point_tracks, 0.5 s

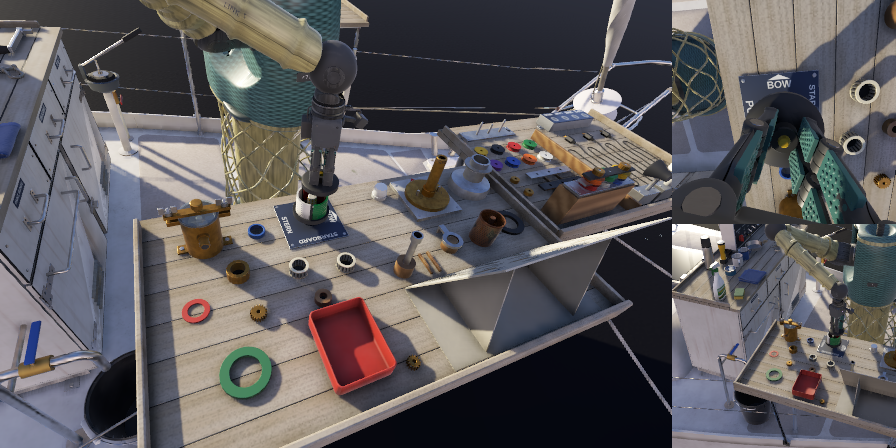R -33 -114 771, -12 69 71, 2 72 -70, 25. Base. Camera 629, 12 -69 -71
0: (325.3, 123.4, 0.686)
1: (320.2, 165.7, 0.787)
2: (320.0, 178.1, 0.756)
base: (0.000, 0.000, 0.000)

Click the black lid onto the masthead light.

0: (318.0, 132.4, 0.700)
1: (313.4, 176.0, 0.792)
2: (313.2, 181.7, 0.778)
